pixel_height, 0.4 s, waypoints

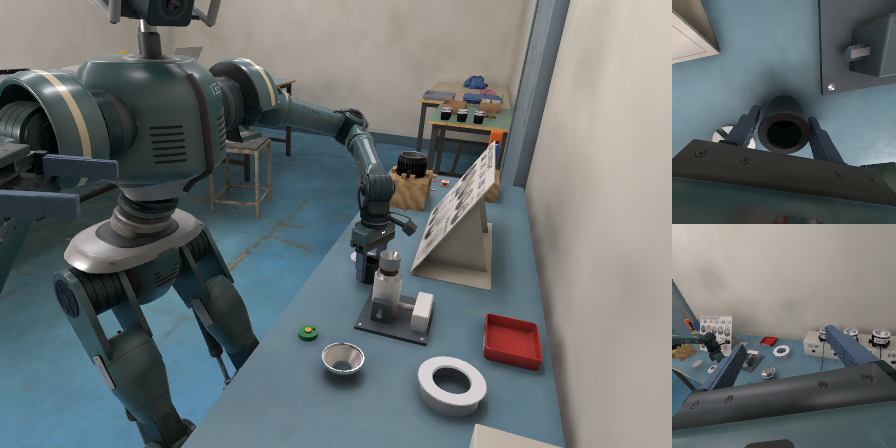R -240 166 431, 99 7 15, 15 -5 -99, 110. L 111 542 944, 0 100 0, -66 0 -75, 64. Base. Camera 566, 2 41 91, 100 -5 0

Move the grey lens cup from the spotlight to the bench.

R087184401 L369267029500500500510 B500500500
